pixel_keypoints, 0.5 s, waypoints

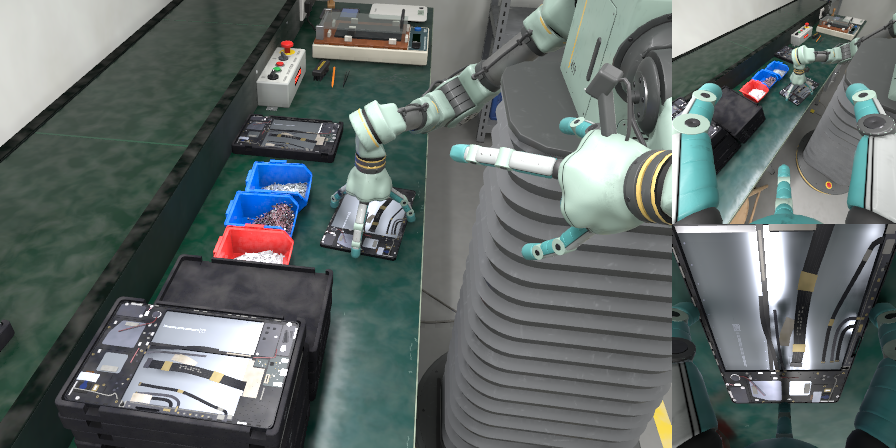R 64 6 1225, -1 79 61, 69 45 -56, 142, tips 0 -97 136, 84 50 136, -82 48 138. L 199 -49 616, -39 -12 91, 69 -70 20, 142, tips 0 82 147, 71 -41 147, -71 -41 147. Camera 762, 1 -79 -62

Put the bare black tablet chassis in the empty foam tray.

R544415532531454541553519518t500504503i494494505m502497502 L778438501730353501637509501
